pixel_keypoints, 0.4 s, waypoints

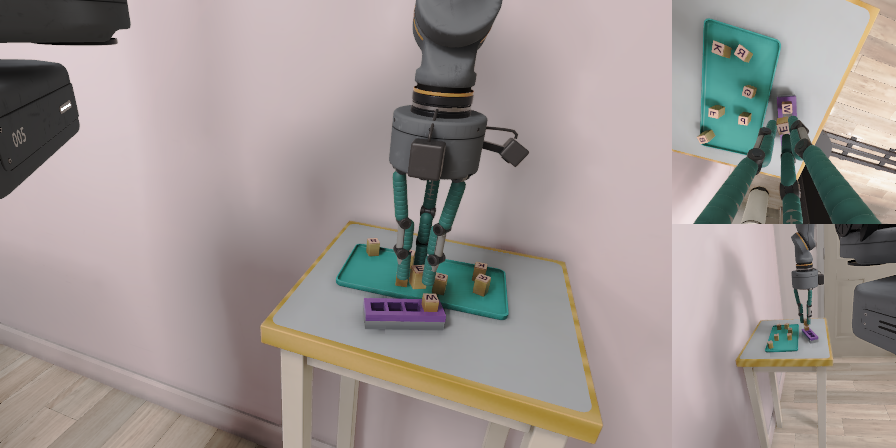R 105 57 544, -4 90 44, 64 36 -68, 21. Base. Camera 361, 4 -90 -43

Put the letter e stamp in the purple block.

R590446497569568493586585499 B500500500
